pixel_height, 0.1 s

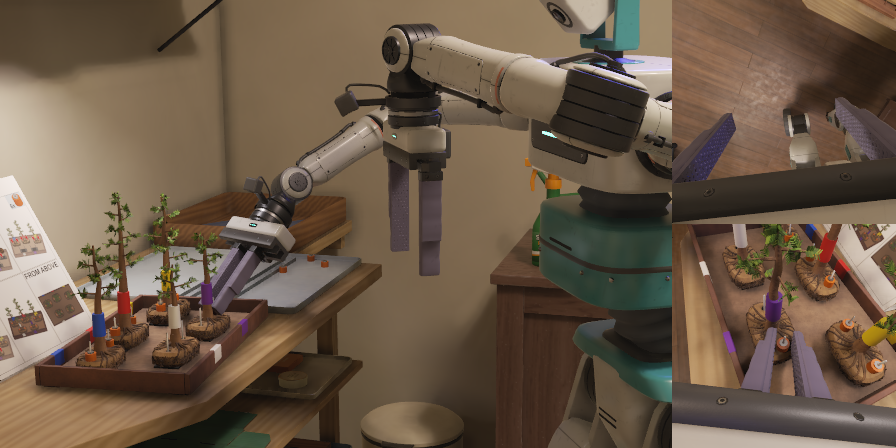R -216 506 1809, -51 67 -55, -73 0 68, 20. L 93 328 1396, 0 100 0, -21 0 98, 128. Base. Camera 559, 0 20 98, 100 2 0

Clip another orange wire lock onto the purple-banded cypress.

R217299060500500500500 L413252231
